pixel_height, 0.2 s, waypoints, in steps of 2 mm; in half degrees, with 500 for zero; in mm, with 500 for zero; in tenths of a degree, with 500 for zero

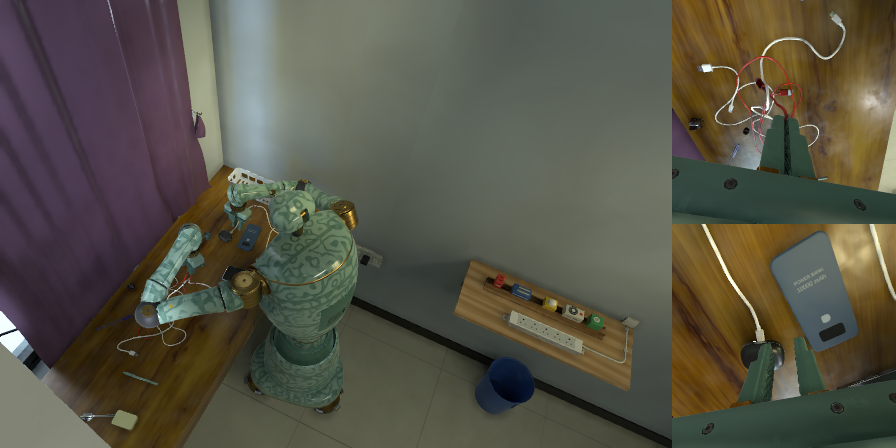R -223 1785 1295, -5 100 -7, 86 0 -51, 22. L -353 1650 974, -8 99 -7, 68 0 -74, 2. Base. Camera 2120, 10 80 60, 99 -12 0

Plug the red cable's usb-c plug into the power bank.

R237225167 L196261251508492491501 B500500500
